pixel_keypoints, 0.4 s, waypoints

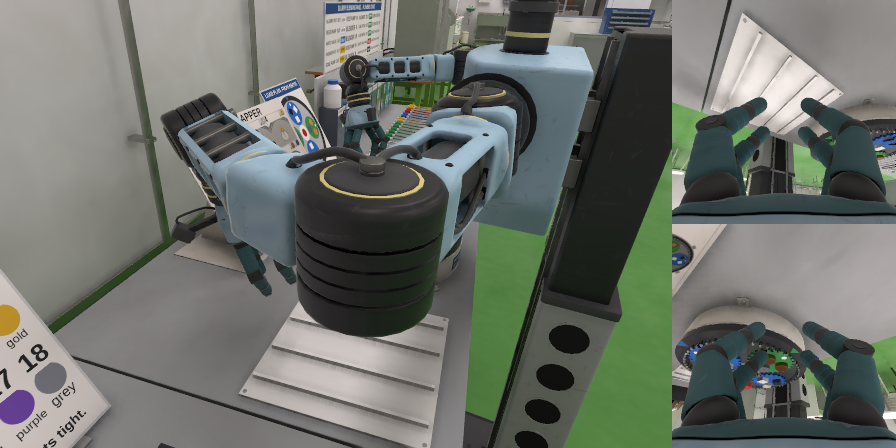R 84 -173 1131, 17 97 19, 82 -25 51, 37, tips 19 -27 131, 19 27 131, -19 27 131, -19 -27 131. L -88 67 612, 30 79 53, -30 -45 84, 34, tips 19 25 131, 19 -25 131, -19 -25 131, -19 25 131. Base. Camera 503, 3 -88 -47

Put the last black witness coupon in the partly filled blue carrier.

R527339604522403606538401593t500500500i500500500m500500500r500500500 L403466500435554497441582503t500501500i500500500m500500500r500500500 B500500500
